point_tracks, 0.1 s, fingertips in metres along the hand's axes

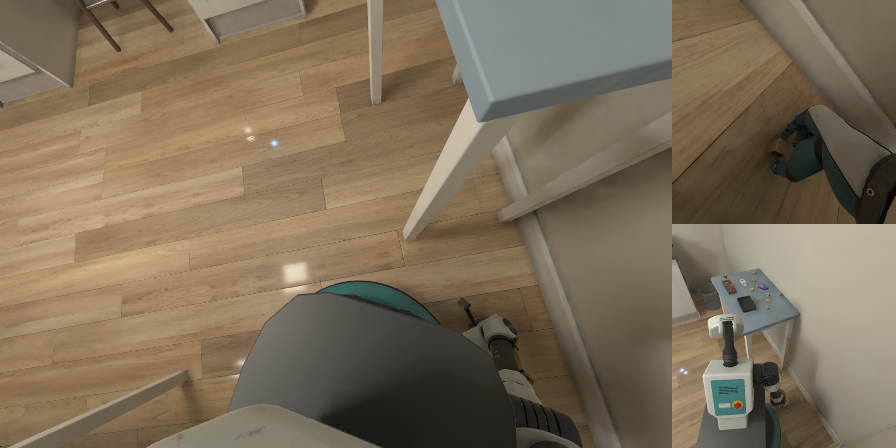R 482 330 879, 7 29 95, 96 -28 1, 22, tips 15 21 124, 15 72 126, 6 43 74, -10 40 66, -21 39 60. Base. Head 18 50. Camera 1015, -15 -22 -96
0: (496.8, 323.7, 0.765)
1: (472.4, 322.9, 0.879)
2: (484.3, 319.3, 0.879)
3 thumb: (0.015, 0.021, 0.124)
4 index: (0.015, 0.072, 0.126)
5 middle: (0.006, 0.043, 0.074)
6 ring: (-0.010, 0.040, 0.066)
7 little: (-0.021, 0.039, 0.060)
base: (0.000, 0.000, 0.000)
head: (0.315, 0.868)

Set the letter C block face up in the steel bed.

0: (496.8, 323.6, 0.765)
1: (472.8, 322.6, 0.879)
2: (483.9, 319.2, 0.880)
3 thumb: (0.015, 0.026, 0.124)
4 index: (0.015, 0.069, 0.126)
7 little: (-0.021, 0.039, 0.059)
